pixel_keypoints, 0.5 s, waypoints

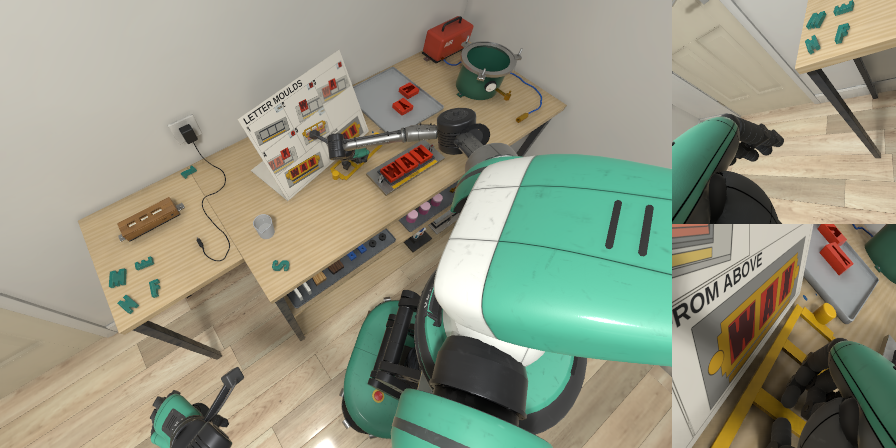R 57 -215 1164, 3 47 88, 60 -71 37, 3, tips 17 33 106, 18 58 108, 6 44 68, -10 40 61, -21 39 55. L -275 370 647, 1 49 87, 93 32 -19, 96, tips 15 12 123, 21 -106 124, 4 -106 125, -13 -107 122, -28 -104 102. Base. Camera 1713, -1 -48 -88

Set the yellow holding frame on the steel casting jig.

R515372494514409496516406493t503521487i505481487m500501495r500501496l500501498 L335776500 B500500500
